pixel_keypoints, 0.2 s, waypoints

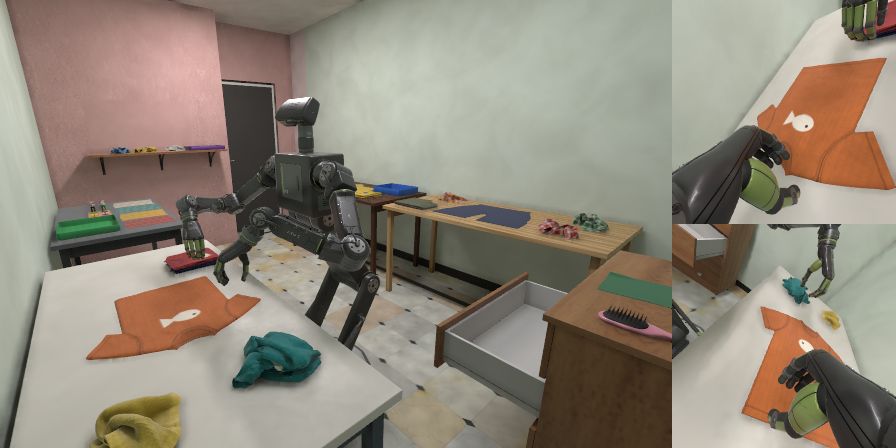R -562 126 1350, 1 96 27, 51 23 -83, 38, tips 15 20 125, 21 72 125, 4 73 125, -12 74 122, -27 76 109. L -323 173 1042, 2 96 26, 99 -6 14, 37, tips 15 -20 125, 21 -72 125, 4 -73 125, -12 -74 122, -27 -75 109. Base. Camera 1370, -2 -96 -27

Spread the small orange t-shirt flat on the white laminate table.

R361506502364545498365550506t500501500i500500500m500500500r500500500l500500500 L397528528409580523394580531t500499500i500500500m500500500r500500500l500500500 B500500500
